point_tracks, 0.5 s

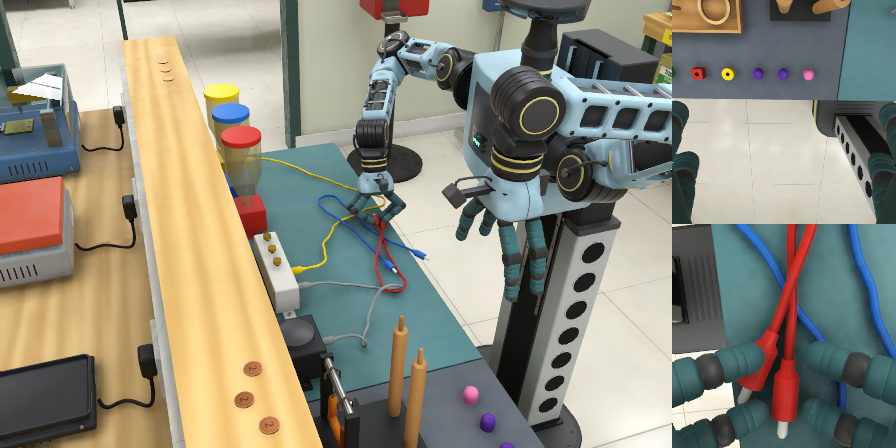R 100 3 1548, 7 97 25, -98 11 -18, 19, tips 19 -17 108, 19 18 109, -19 18 109, -19 -17 108. L 214 44 854, -1 82 57, -32 -55 78, 112, tips 19 66 131, 19 -66 131, -19 -66 131, -19 66 131. Base. Camera 1690, 1 -82 -57
0: (373.8, 175.1, 1.519)
1: (384.3, 223.4, 1.552)
2: (368.7, 225.3, 1.545)
3: (0.019, -0.017, 0.108)
4: (0.019, 0.018, 0.109)
5: (-0.019, 0.018, 0.109)
6: (-0.019, -0.017, 0.108)
10: (511.4, 178.5, 0.786)
11: (472.7, 228.8, 0.906)
12: (523.6, 287.3, 0.803)
13: (0.019, 0.066, 0.131)
14: (0.019, -0.066, 0.131)
15: (-0.019, -0.066, 0.131)
16: (-0.019, 0.066, 0.131)
base: (0.000, 0.000, 0.000)

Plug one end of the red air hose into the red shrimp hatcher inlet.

0: (373.8, 175.7, 1.520)
1: (382.4, 224.2, 1.552)
2: (370.4, 225.6, 1.547)
3: (0.019, -0.013, 0.109)
4: (0.019, 0.013, 0.109)
5: (-0.019, 0.013, 0.109)
6: (-0.019, -0.013, 0.109)
10: (511.1, 178.2, 0.786)
11: (472.5, 228.6, 0.906)
12: (523.3, 287.0, 0.803)
